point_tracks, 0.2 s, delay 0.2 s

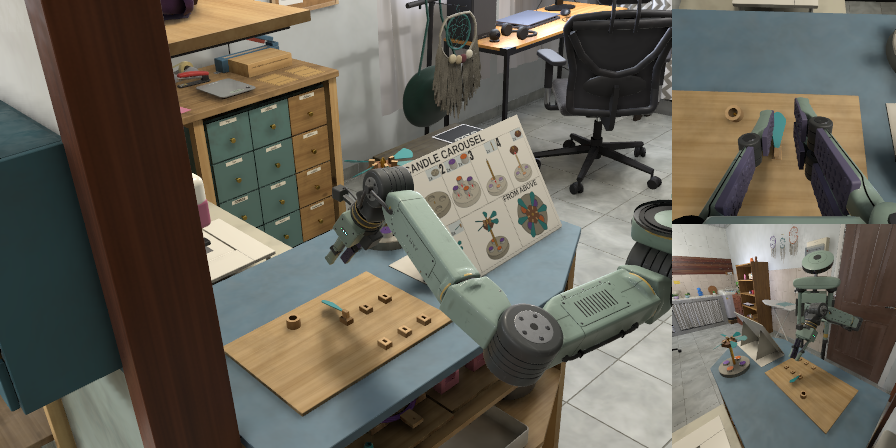R 4 60 1450, -36 51 78, 74 -36 57, 20. Base. Camera 883, -7 -88 -46
0: (359.7, 222.4, 1.356)
1: (329.5, 256.5, 1.438)
2: (344.3, 248.9, 1.461)
base: (0.000, 0.000, 0.000)

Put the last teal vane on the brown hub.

0: (364.8, 259.4, 1.359)
1: (335.4, 291.3, 1.443)
2: (350.4, 283.5, 1.465)
